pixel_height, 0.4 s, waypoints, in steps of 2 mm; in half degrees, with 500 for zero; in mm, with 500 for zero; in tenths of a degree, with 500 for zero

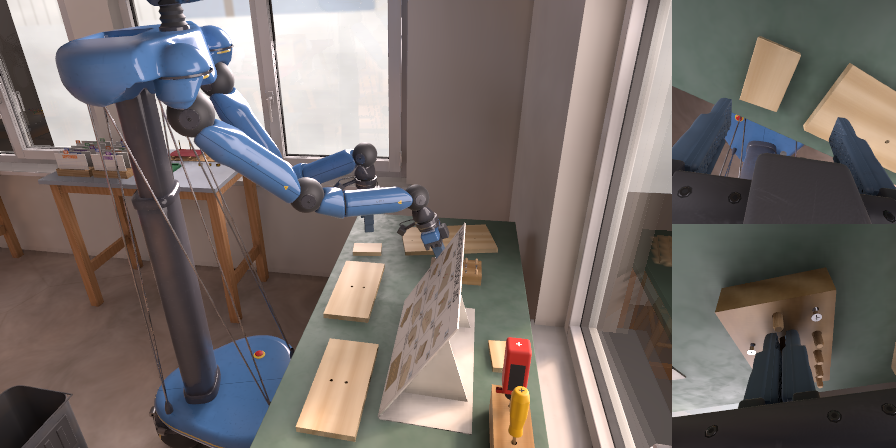R 282 800 1281, 38 92 -10, 25 0 97, 7. L 58 721 1419, 0 100 0, 7 0 -100, 94. Base. Camera 1648, -3 46 89, 100 6 0

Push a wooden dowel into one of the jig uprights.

R443258427500499501493 L366220463
